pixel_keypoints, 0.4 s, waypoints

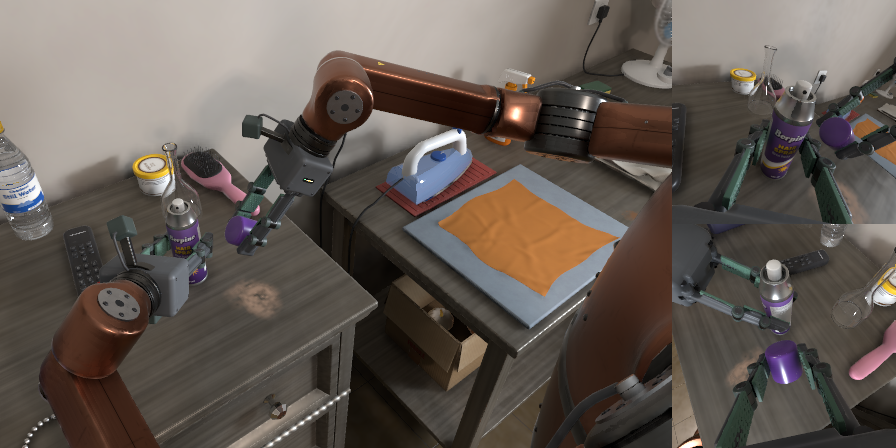R -140 10 855, -56 68 47, -36 -71 60, 45. L -228 28 843, 8 -31 95, 99 9 -6, 45. Camera 657, 3 -75 -66

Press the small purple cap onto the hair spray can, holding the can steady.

R472389484413481448405440450 L320573499370529500332523499
